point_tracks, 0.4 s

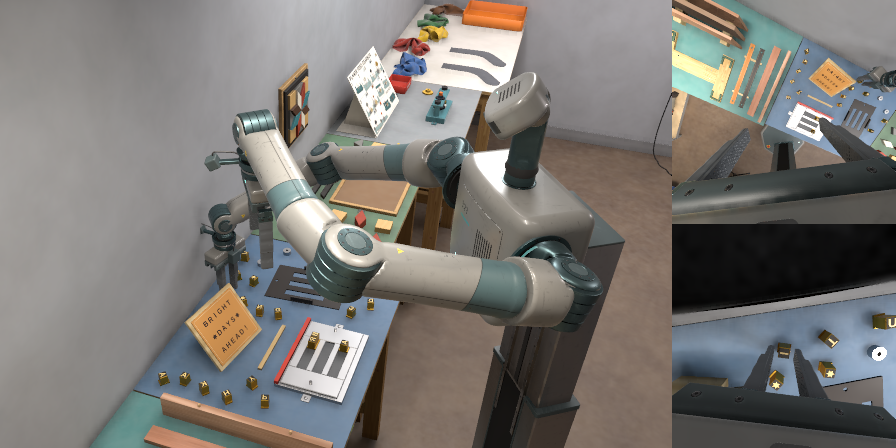R -330 198 2018, -2 82 57, 57 -46 68, 36. L -156 39 1362, -3 82 57, -26 -56 79, 128. Base. Camera 1359, 3 -82 -57
0: (224.9, 256.4, 1.950)
1: (221.4, 292.1, 1.999)
2: (233.9, 282.6, 2.037)
10: (257.6, 192.6, 1.294)
11: (254.1, 221.8, 1.421)
12: (266.4, 263.1, 1.304)
base: (0.000, 0.000, 0.000)

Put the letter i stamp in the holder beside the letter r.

0: (224.9, 258.1, 1.953)
1: (225.4, 290.7, 2.015)
2: (229.9, 287.2, 2.028)
10: (257.5, 192.7, 1.294)
11: (253.9, 221.9, 1.420)
12: (266.2, 263.2, 1.304)
